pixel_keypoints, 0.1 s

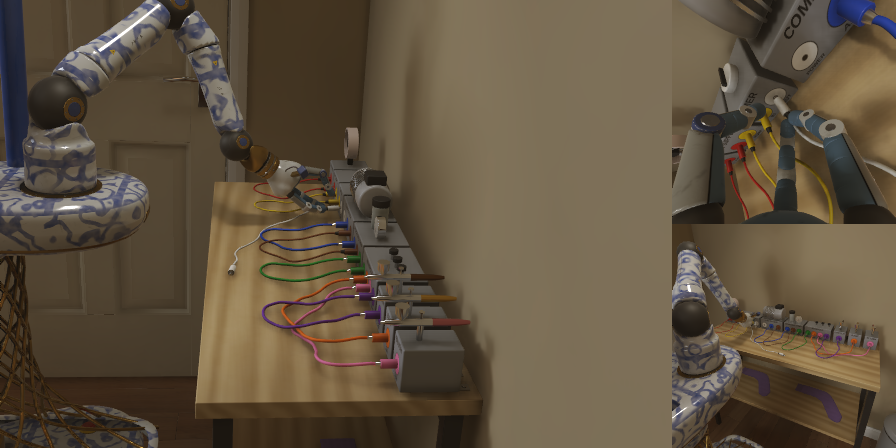R -35 -50 1886, 75 51 43, -61 78 14, 20, tips 0 -32 146, 11 8 148, -3 7 151. Base. Camera 660, 6 -93 -35

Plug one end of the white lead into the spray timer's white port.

R448426501490459501484473500i494495498m509499497
